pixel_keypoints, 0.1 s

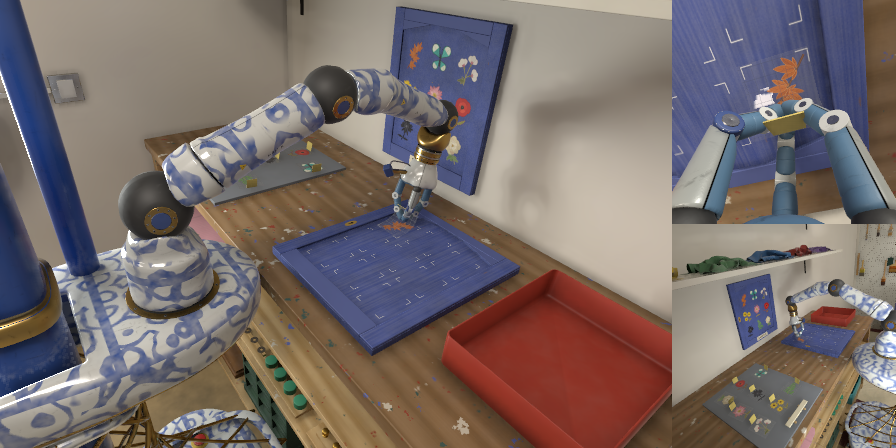R 172 -20 1076, -24 86 46, 16 -43 89, 0, tips 0 -6 145, 8 0 146, -4 5 146. Base. Camera 593, 3 -85 -53

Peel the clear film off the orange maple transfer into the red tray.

R577414487566487485567475502t500518488i473489480m524483479 B500500500
